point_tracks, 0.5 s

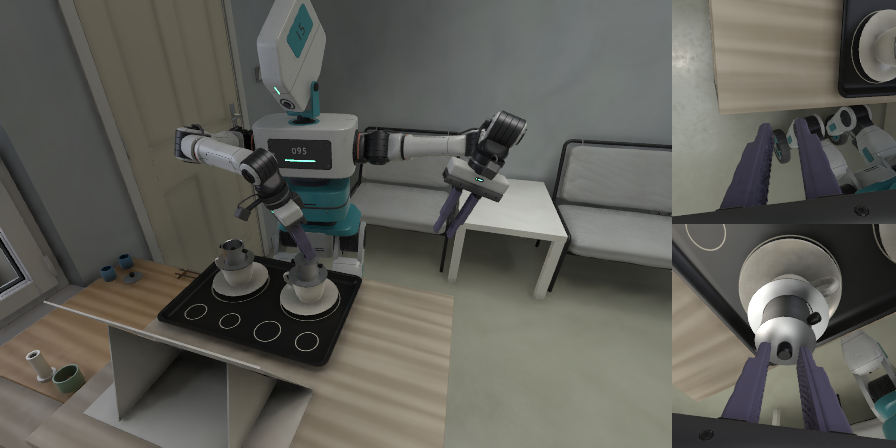R -74 67 860, 33 72 62, -49 -43 76, 28. L 264 13 824, -31 79 53, -93 -35 -2, 24. Base. Camera 1438, -3 -86 -50
0: (286.2, 214.7, 0.786)
1: (310.0, 254.0, 0.842)
2: (301.9, 244.7, 0.878)
10: (469.0, 186.5, 0.760)
11: (435.0, 225.0, 0.824)
12: (451.7, 231.4, 0.824)
base: (0.000, 0.000, 0.000)

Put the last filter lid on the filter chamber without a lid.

0: (257.4, 200.6, 0.784)
1: (282.3, 241.7, 0.838)
2: (275.9, 232.7, 0.875)
10: (468.9, 186.5, 0.760)
11: (434.9, 225.0, 0.824)
12: (451.7, 231.4, 0.824)
